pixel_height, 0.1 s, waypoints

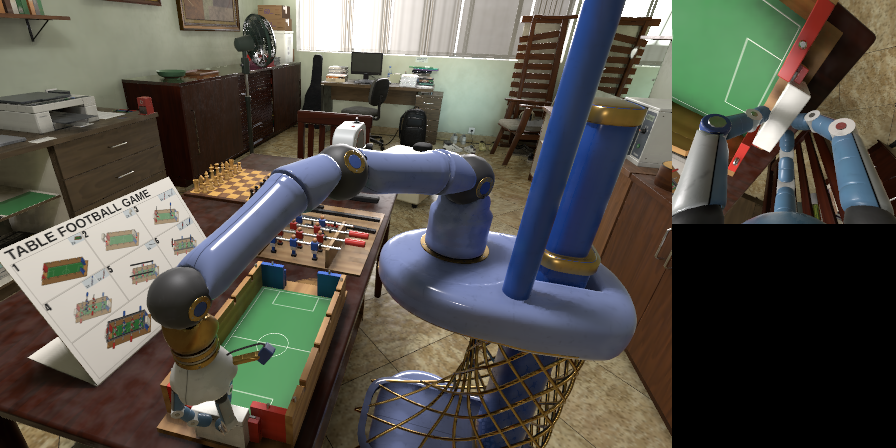R -172 543 395, 3 99 10, -23 11 -97, 23, tips 0 -26 146, 12 11 143, -12 11 143. Base. Camera 620, 1 45 89, 100 -3 0

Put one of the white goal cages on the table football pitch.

R216414076500500501499t500502498i506500501m494500501 B500500500
